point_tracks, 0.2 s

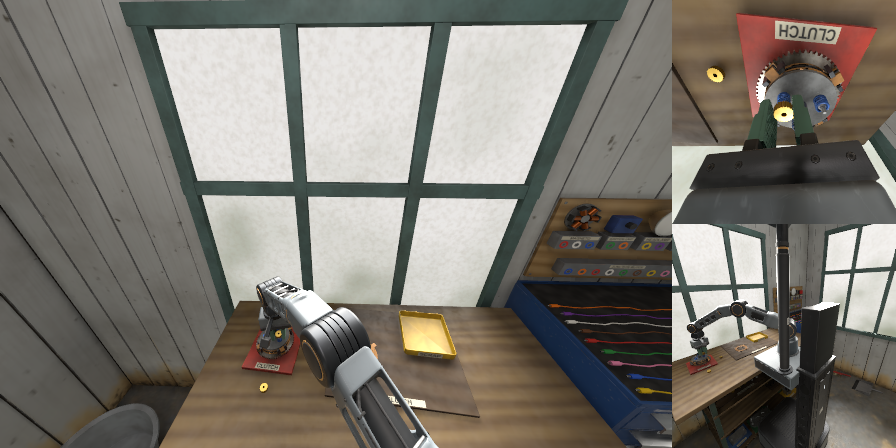R -194 368 758, -1 89 46, -99 6 -13, 22. Base. Camera 771, 0 -89 -46
0: (273.3, 306.5, 0.702)
1: (284.0, 331.1, 0.760)
2: (271.2, 332.7, 0.755)
base: (0.000, 0.000, 0.000)

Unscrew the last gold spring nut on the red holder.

0: (272.9, 306.5, 0.701)
1: (280.2, 330.1, 0.762)
2: (274.7, 333.3, 0.752)
